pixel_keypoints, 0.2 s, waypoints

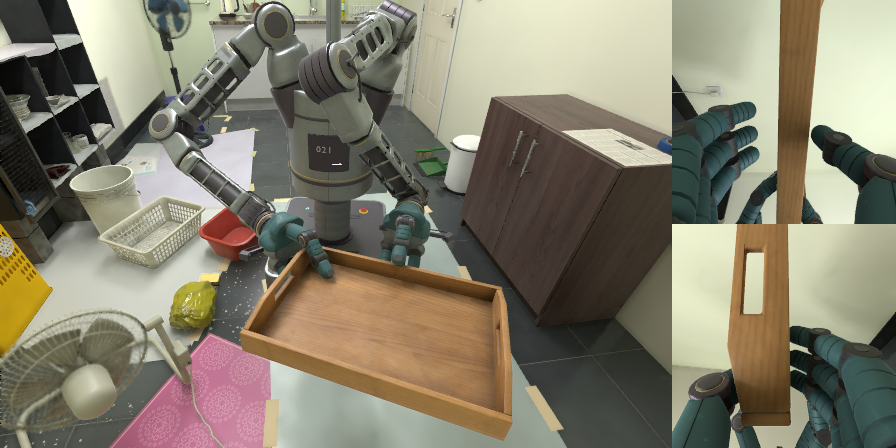R -26 115 765, 60 41 -68, -2 86 51, 3, tips 0 -15 231, 37 16 235, 0 16 234, -37 16 235. L 135 111 771, -28 56 -78, 2 -81 -58, 77, tips 0 54 232, 37 -51 235, 0 -51 235, -37 -51 235. Camera 1287, 1 -81 -59

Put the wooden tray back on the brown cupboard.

R462534516490563517490572512t500518492i500484493m500487495r500487495 L565526495560554501556592487t500491500i500508499m500507499r500508499
